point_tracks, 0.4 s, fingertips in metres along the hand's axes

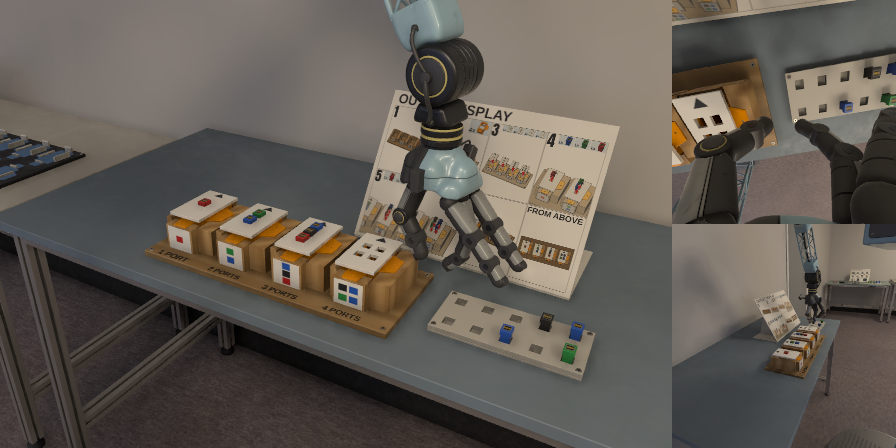R 154 44 942, 2 91 42, 74 27 -61, 29, tips 0 -27 176, 30 122 159, 0 25 178, -30 125 157. Camera 577, 1 -89 -46
0: (438.1, 178.9, 0.891)
1: (421.2, 246.6, 0.957)
2: (447.7, 256.0, 0.927)
3 thumb: (0.000, -0.027, 0.176)
4 index: (0.030, 0.122, 0.159)
5 middle: (0.000, 0.025, 0.178)
6 ring: (-0.030, 0.125, 0.157)

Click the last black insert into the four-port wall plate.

0: (488.0, 193.2, 0.878)
1: (472.1, 259.4, 0.948)
2: (488.3, 273.9, 0.905)
4 index: (0.030, 0.125, 0.156)
5 middle: (0.000, 0.025, 0.179)
